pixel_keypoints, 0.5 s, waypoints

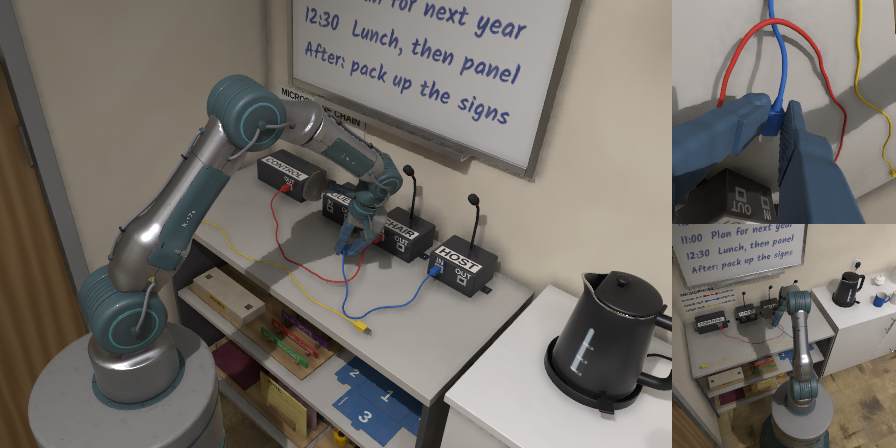R 14 60 1363, -34 67 66, -94 -31 -17, 14. Base. Camera 1663, 3 -82 -57

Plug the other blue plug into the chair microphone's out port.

R553502500543548506537540515 B500500500
